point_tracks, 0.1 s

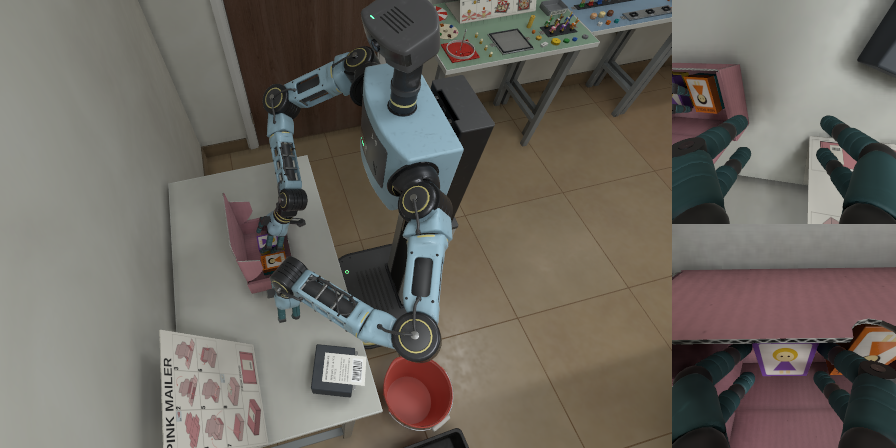R -231 54 1342, -47 57 67, 25 82 -51, 61, tips 19 -38 131, 19 39 131, -19 39 131, -19 -39 131. L -140 211 1100, -17 43 89, 25 89 -38, 69, tips 19 43 131, 19 -43 131, -19 -43 131, -19 42 131. Base. Camera 2016, -1 -53 -85
0: (279.0, 218.5, 1.261)
1: (263.3, 229.2, 1.363)
2: (267.3, 249.7, 1.321)
3: (0.019, -0.038, 0.131)
4: (0.019, 0.039, 0.131)
5: (-0.019, 0.039, 0.131)
6: (-0.019, -0.039, 0.131)
10: (286.1, 287.9, 0.994)
11: (286.7, 316.4, 1.083)
12: (280.2, 284.9, 1.117)
13: (0.019, 0.043, 0.131)
14: (0.019, -0.043, 0.131)
15: (-0.019, -0.043, 0.131)
16: (-0.019, 0.042, 0.131)
base: (0.000, 0.000, 0.000)

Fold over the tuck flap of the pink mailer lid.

0: (278.6, 217.3, 1.255)
1: (262.9, 228.3, 1.356)
2: (266.9, 248.6, 1.315)
5: (-0.019, 0.038, 0.131)
6: (-0.019, -0.038, 0.131)
10: (284.1, 281.2, 0.993)
11: (283.8, 308.2, 1.084)
12: (279.4, 281.8, 1.114)
13: (0.019, 0.031, 0.131)
14: (0.019, -0.031, 0.131)
15: (-0.019, -0.031, 0.131)
16: (-0.019, 0.030, 0.131)
